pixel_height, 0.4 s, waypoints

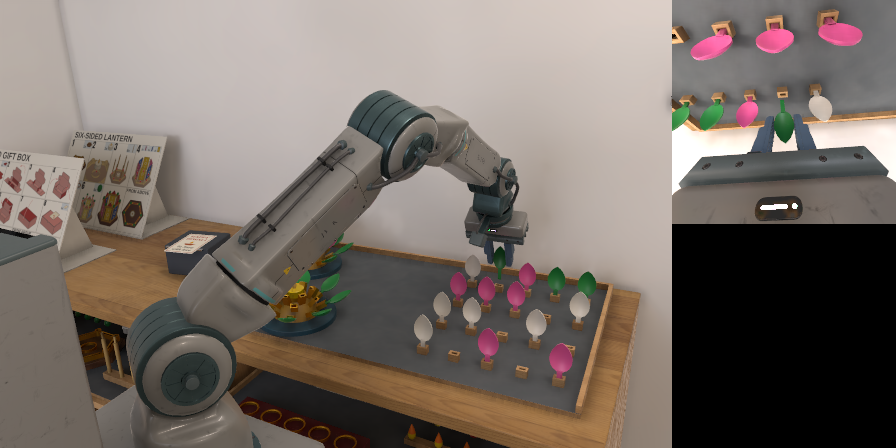R 310 485 1112, 22 90 39, -87 0 49, 27. Base. Camera 568, -2 33 94, 100 5 0

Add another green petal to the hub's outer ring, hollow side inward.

R487249101494492503496 B499500500
